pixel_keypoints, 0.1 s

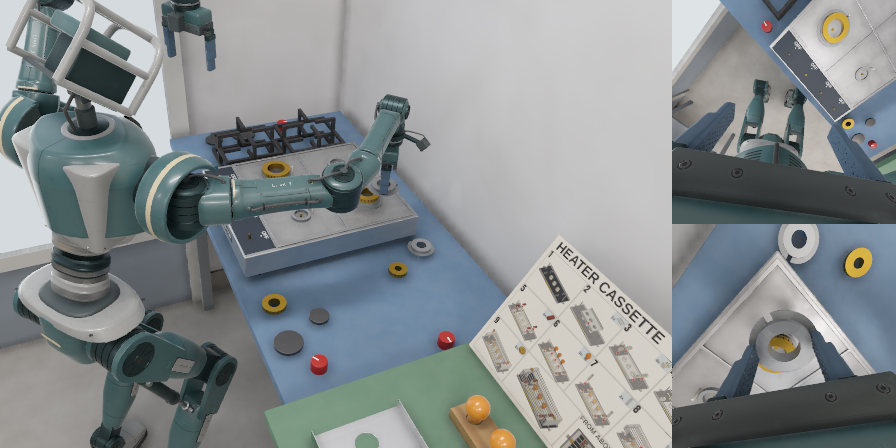R 126 -110 1582, -6 78 62, -10 61 -78, 61. L -338 -386 1421, -6 78 62, 85 37 -38, 110. Base. Camera 1066, 6 -78 -62

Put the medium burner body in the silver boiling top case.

R553365510549413508545436513 L350175500
